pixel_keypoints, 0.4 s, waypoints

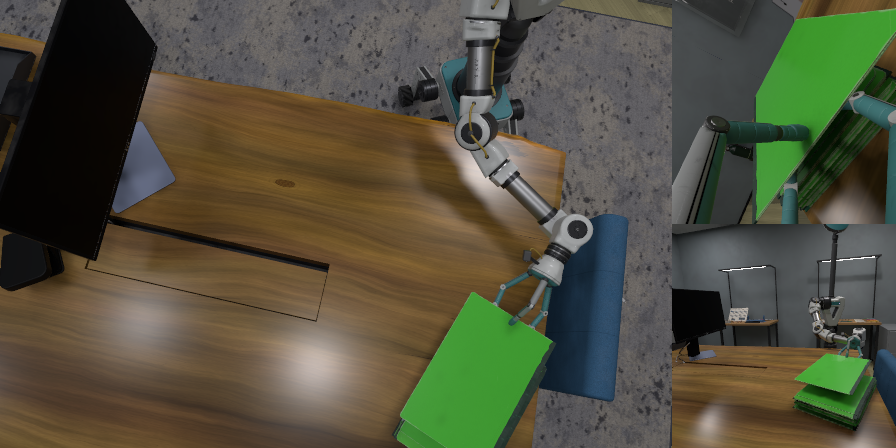R 442 261 1258, -54 84 0, 11 8 99, 62, tips 0 22 183, 35 29 200, -34 30 200. Base. Camera 1418, 1 -25 -97

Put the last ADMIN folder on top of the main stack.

R698592500677655499669649499t500513491i499490500m501490500 B549477500
